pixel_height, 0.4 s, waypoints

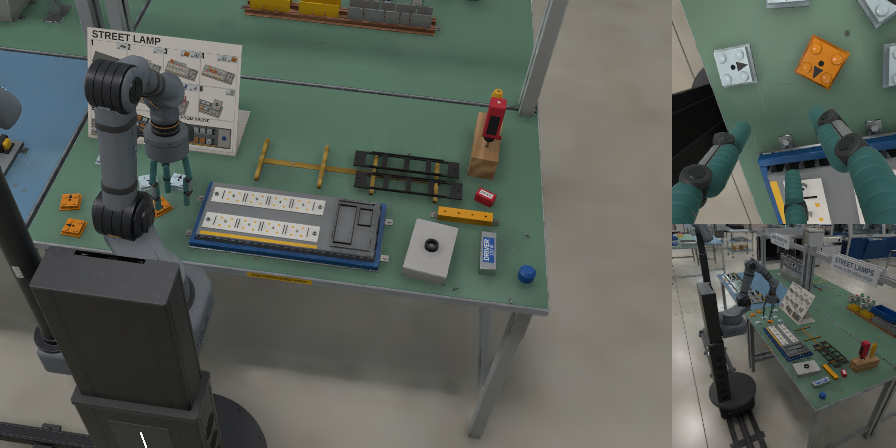R -356 1353 1233, -5 99 -16, -34 13 93, 64. Base. Camera 1453, 3 76 65, 100 -3 0

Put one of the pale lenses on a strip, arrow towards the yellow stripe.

R118189087492467512500
